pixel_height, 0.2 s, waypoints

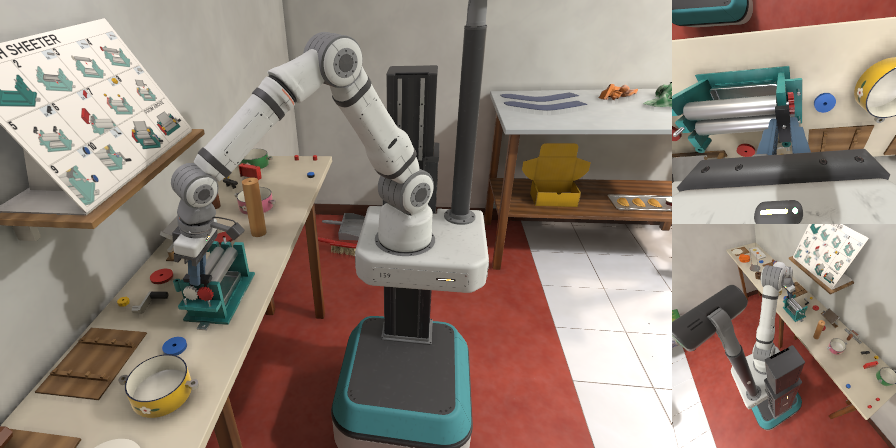R -337 590 806, -20 98 4, -17 0 -99, 17. Base. Camera 713, -3 51 86, 100 6 0

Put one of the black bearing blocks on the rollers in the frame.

R197277117500500500491
